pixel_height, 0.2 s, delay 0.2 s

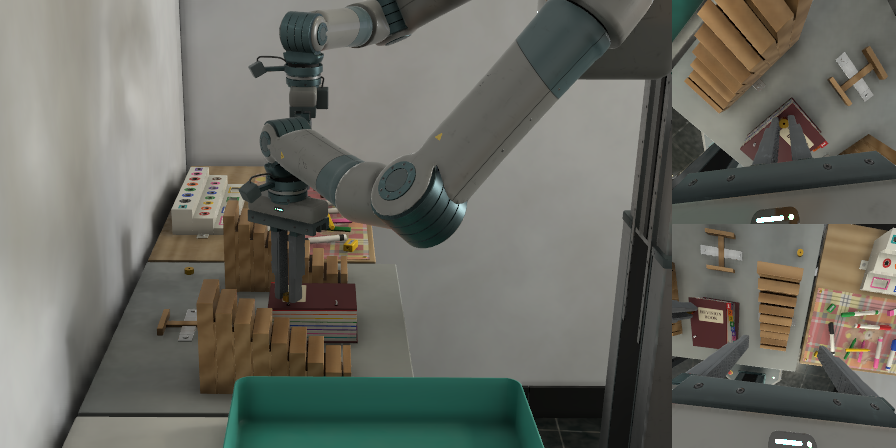R -55 547 1783, 0 100 0, 0 0 100, 128. L -73 674 1517, 0 100 0, -84 0 54, 17. Base. Camera 760, 0 34 94, 100 -1 0

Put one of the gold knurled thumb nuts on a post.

R303171213 L288294081500500500494 B500500500
